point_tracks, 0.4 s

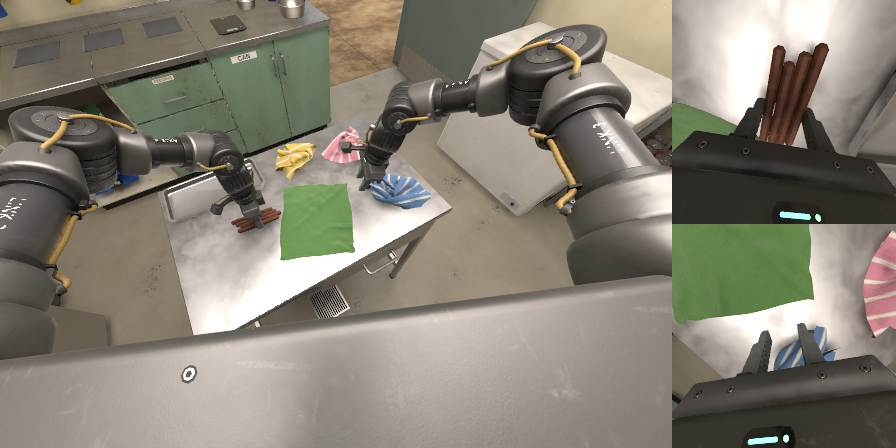R 82 -137 759, -21 39 90, -12 -92 37, 37. L -262 -19 786, 0 49 87, -43 -78 44, 52. Base. Head -7 60. Camera 1537, 0 -50 -87
0: (373.9, 156.4, 0.652)
1: (361.9, 188.0, 0.748)
2: (359.0, 172.9, 0.770)
10: (244.4, 195.7, 0.682)
11: (253.3, 209.0, 0.802)
12: (259.4, 225.7, 0.770)
base: (0.000, 0.000, 0.000)
head: (-0.122, 1.050)

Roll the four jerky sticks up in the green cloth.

0: (374.1, 156.4, 0.652)
1: (362.0, 188.0, 0.749)
2: (359.1, 172.9, 0.770)
10: (261.3, 189.6, 0.687)
11: (269.0, 203.9, 0.807)
12: (272.8, 220.4, 0.774)
base: (0.000, 0.000, -0.001)
